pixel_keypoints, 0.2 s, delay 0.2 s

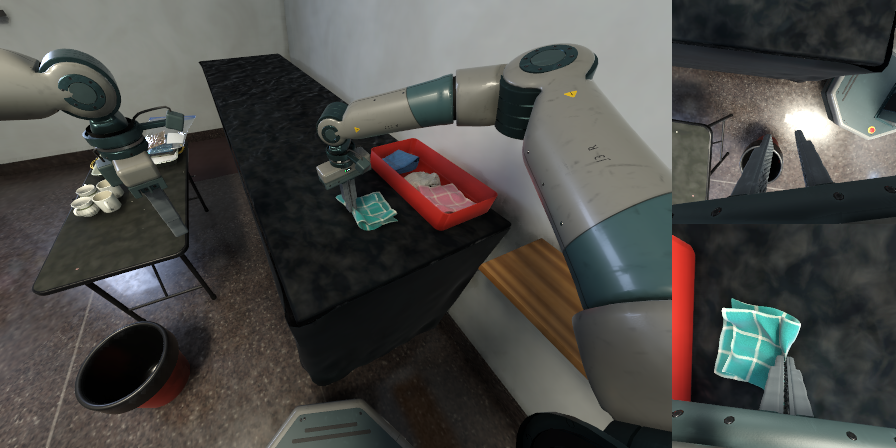R 45 -53 716, 18 62 77, -88 44 -15, 3. L -332 -1 501, 0 70 72, 65 55 -53, 35. Base. Head -6 46. Camera 522, 0 -69 -72

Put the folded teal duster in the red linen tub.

R512397445522447452518450454 L307425500 B500500500
